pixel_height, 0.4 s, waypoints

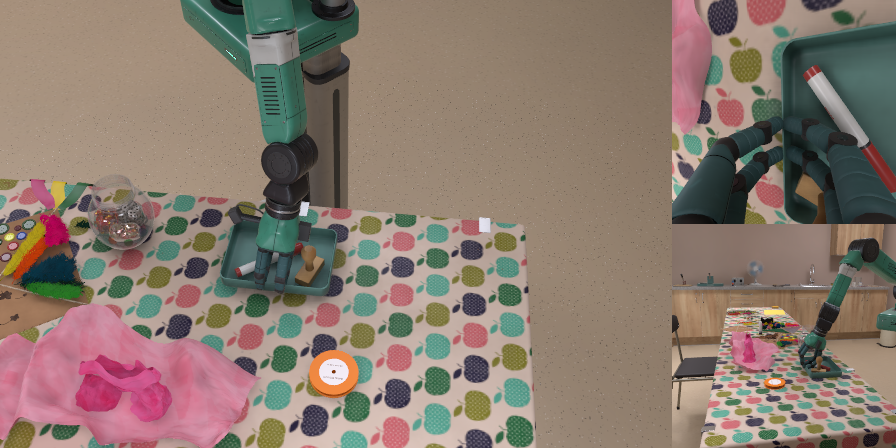R -125 1070 752, -17 93 -32, 12 34 93, 0, tips 18 -7 147, 18 7 145, -18 9 146, -18 -7 146. Camera 1099, -1 77 64, 100 1 0

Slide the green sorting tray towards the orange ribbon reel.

R314297030500500500500t500507497i500495498m500491497r500507497
